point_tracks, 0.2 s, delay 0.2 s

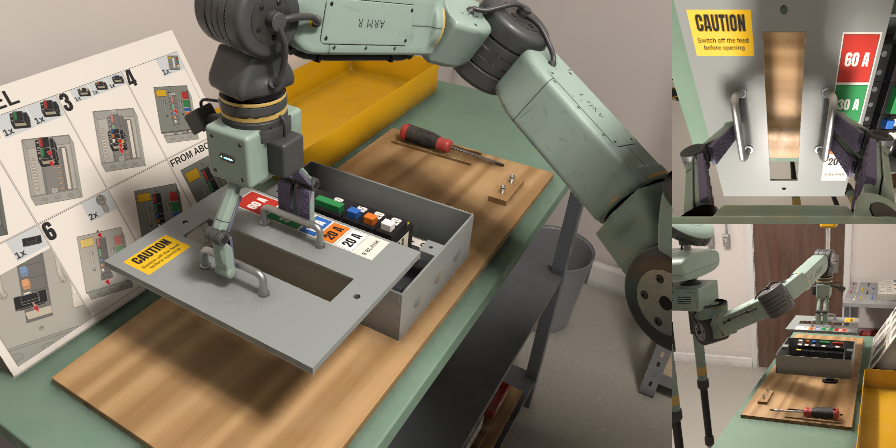R -79 19 682, -1 83 56, 56 -46 69, 107. Base. Camera 548, 0 -83 -56
0: (255.2, 140.7, 0.615)
1: (222.5, 270.6, 0.639)
2: (297.4, 213.9, 0.726)
base: (0.000, 0.000, 0.000)

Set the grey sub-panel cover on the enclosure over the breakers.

0: (309.3, 107.8, 0.677)
1: (280.6, 225.5, 0.704)
2: (339.0, 181.3, 0.784)
